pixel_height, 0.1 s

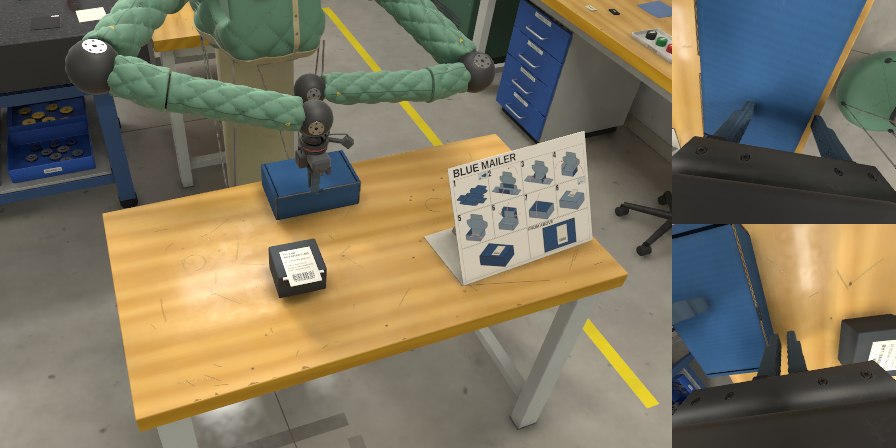R -18 1041 1258, 0 100 2, 38 2 -92, 10. L -18 1092 1428, 8 98 -20, -37 22 90, 80. Base. Camera 1177, 3 68 73, 100 -4 0

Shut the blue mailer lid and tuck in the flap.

R311188136508508495505 L314160084503500502500 B500500500
